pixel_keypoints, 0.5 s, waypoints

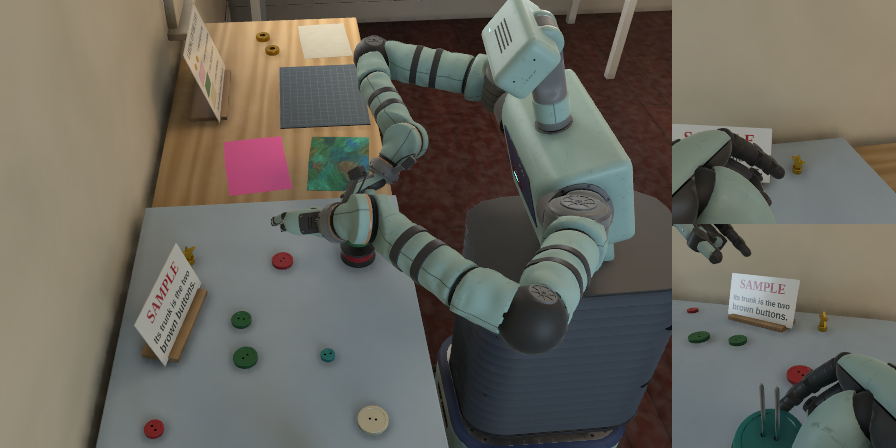R 43 10 1364, 0 100 -3, -100 0 1, 33, tips 13 7 105, 13 68 106, 5 38 53. L -68 -7 1218, -13 1 99, 98 -13 12, 47, tips 13 2 105, 12 -80 105, 5 -36 62. Base. Camera 994, -1 -74 -67

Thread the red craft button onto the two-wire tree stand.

R520416500536506500504506500t500494500i500508500m500499505 L466491500481489500440496500t500500500i500500500m500500500 B500500500
